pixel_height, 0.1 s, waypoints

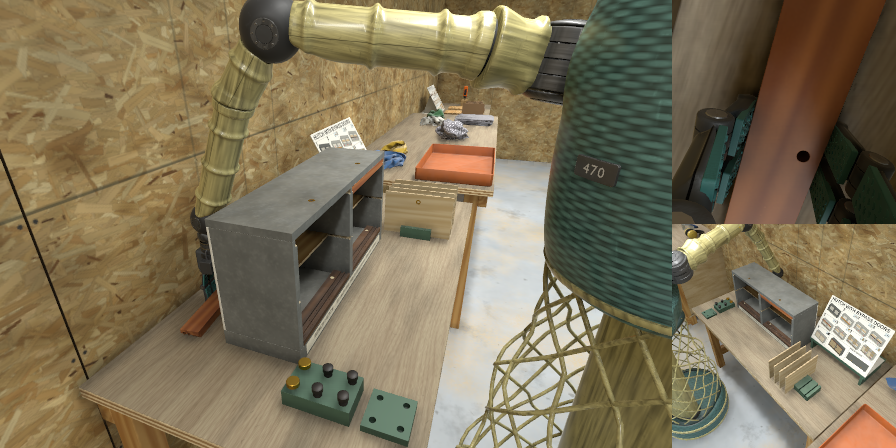R -327 611 875, 0 100 0, 97 0 -23, 50. Base. Camera 632, -1 42 91, 100 1 0

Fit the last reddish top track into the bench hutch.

R219284052499501500490 B500500501
